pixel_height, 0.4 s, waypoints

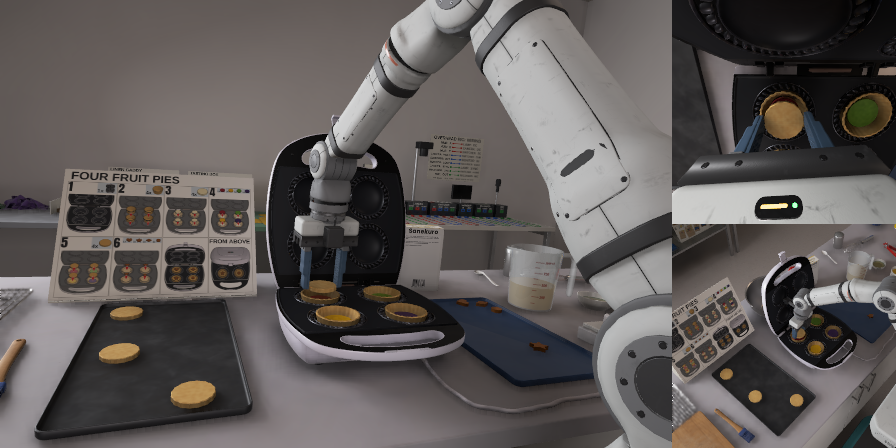R -11 228 788, -3 100 7, 92 0 39, 55. Base. Camera 327, 1 15 99, 100 -7 0

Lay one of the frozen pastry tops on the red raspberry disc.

R320282095500500500496 B500500500
